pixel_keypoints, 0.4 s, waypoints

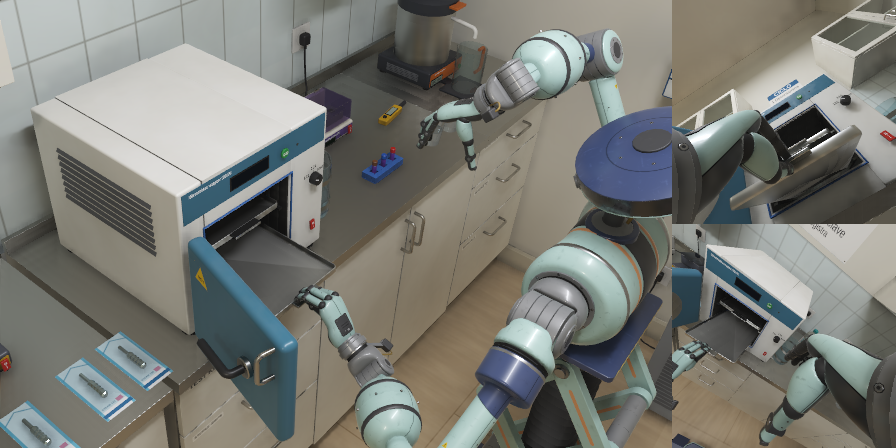R 221 -141 1498, -6 78 63, -78 -43 46, 96, tips 15 -12 123, 21 106 124, 4 106 125, -13 107 122. L -61 157 1627, -72 -29 63, 10 86 50, 1, tips 15 -37 124, 19 -53 125, 3 -53 125, -12 -53 122. Camera 2156, 6 -78 -63

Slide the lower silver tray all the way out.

R618315500634410500585377500 L531654483489627483488619485t503472487i500517492m501506496r500503499
